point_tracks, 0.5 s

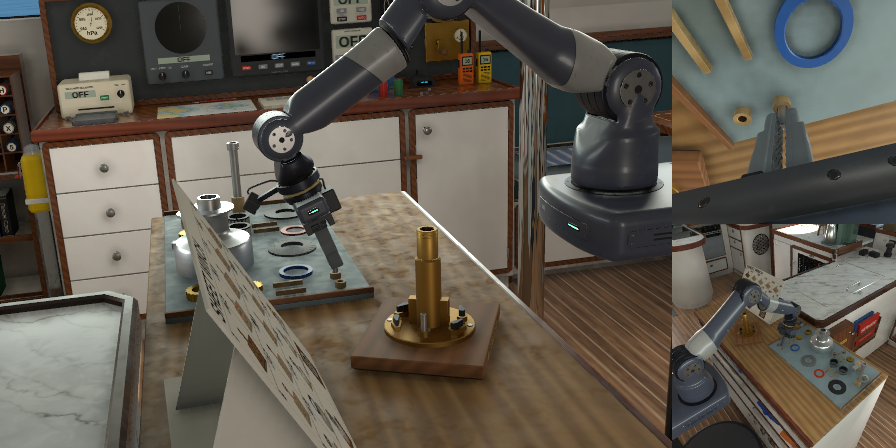R -3 56 1367, 39 86 34, -19 -29 94, 7. Base. Camera 1368, -6 -95 -30
0: (303.3, 193.4, 1.327)
1: (334.5, 260.4, 1.355)
2: (331.4, 255.1, 1.380)
base: (0.000, 0.000, 0.000)

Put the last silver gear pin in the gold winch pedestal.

0: (309.6, 171.2, 1.302)
1: (340.8, 240.8, 1.326)
2: (339.6, 235.9, 1.350)
